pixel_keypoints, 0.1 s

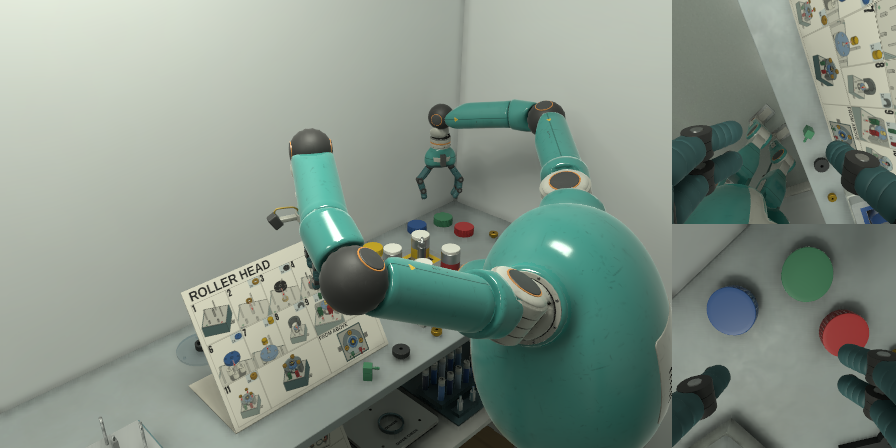R 306 -91 1979, 5 90 44, 99 -8 6, 73, tips 0 -46 145, 12 44 147, -12 45 146. L -35 85 1220, 3 89 46, -30 -43 85, 56, tips 0 37 145, 12 -36 146, -12 -36 146. Base. Camera 979, -4 -89 -46

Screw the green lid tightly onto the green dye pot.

R604401524587458525620455523t500500500i500500500m500500500 L477480500474552502486584498t500500500i500500500m500500500 B500500500
